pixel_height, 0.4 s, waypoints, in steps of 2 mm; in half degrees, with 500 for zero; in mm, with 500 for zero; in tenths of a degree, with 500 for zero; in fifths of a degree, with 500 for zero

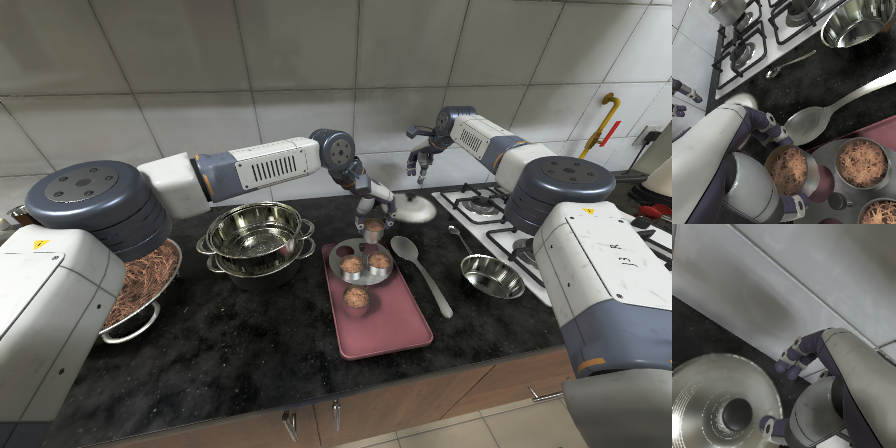R 273 330 709, 0 100 -1, -14 1 99, 48, tips 15 16 124, 24 78 126, 6 79 125, -10 41 66, -21 39 59. L 92 334 435, 0 100 0, -93 0 -36, 49, tips 16 -14 124, 24 -77 126, 6 -79 126, -10 -43 56, -22 -42 51. Base. Head -10 37. Camera 1300, 0 60 80, 100 0 0

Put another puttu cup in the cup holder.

R415175485t500500500i499501500m501500500r500500500l501500499 L371238462500500500486t501482497i500509499m500510498r500501500l500500500
